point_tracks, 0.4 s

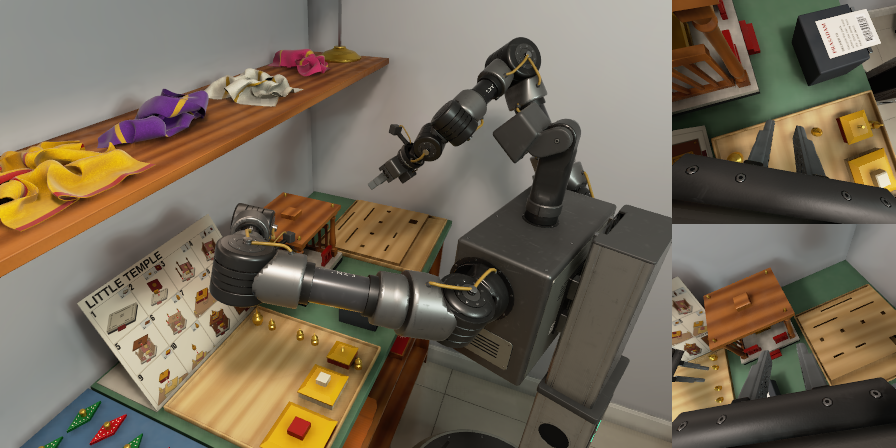R 114 -116 1247, -56 40 73, 61 -40 68, 34. L -115 176 1183, 37 63 68, 58 41 -70, 26. Base. Camera 884, 0 -86 -51
0: (405.5, 159.1, 1.159)
1: (370.9, 184.2, 1.228)
2: (381.6, 177.6, 1.265)
10: (269.5, 264.4, 1.101)
11: (295.7, 295.1, 1.167)
12: (286.7, 286.0, 1.199)
base: (0.000, 0.000, 0.000)

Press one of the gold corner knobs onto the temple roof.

0: (405.5, 159.1, 1.159)
1: (371.0, 184.2, 1.229)
2: (381.7, 177.6, 1.266)
10: (240.1, 298.0, 1.099)
11: (272.4, 316.2, 1.180)
12: (261.2, 308.3, 1.207)
